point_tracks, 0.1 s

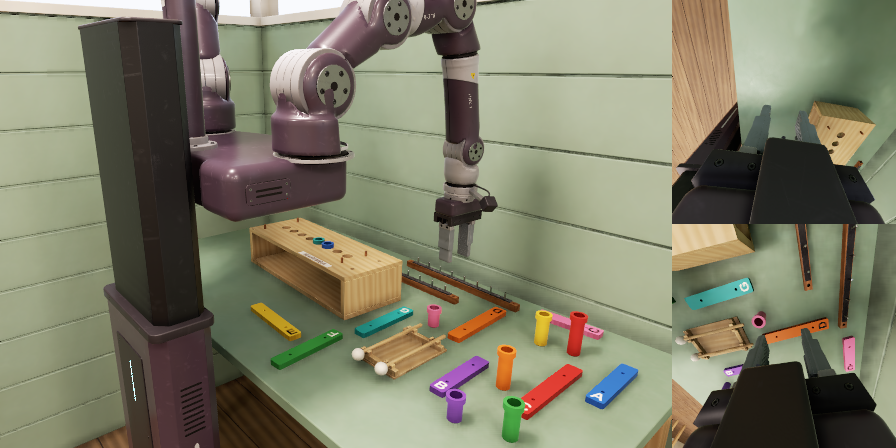R 255 61 1091, 0 95 31, 81 -18 56, 48. L -382 -128 1363, 0 96 30, 80 -18 57, 37. Base. Camera 1298, 0 -95 -30
0: (458.3, 197.6, 1.053)
1: (443.0, 255.0, 1.072)
2: (464.3, 248.2, 1.110)
10: (188.8, 130.1, 1.327)
11: (202.7, 173.9, 1.379)
12: (182.1, 176.6, 1.346)
base: (0.000, 0.000, 0.000)

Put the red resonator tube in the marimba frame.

0: (483.9, 203.4, 1.024)
1: (468.3, 262.4, 1.042)
2: (489.3, 255.1, 1.080)
10: (188.9, 130.0, 1.327)
11: (202.8, 173.9, 1.379)
12: (182.2, 176.5, 1.346)
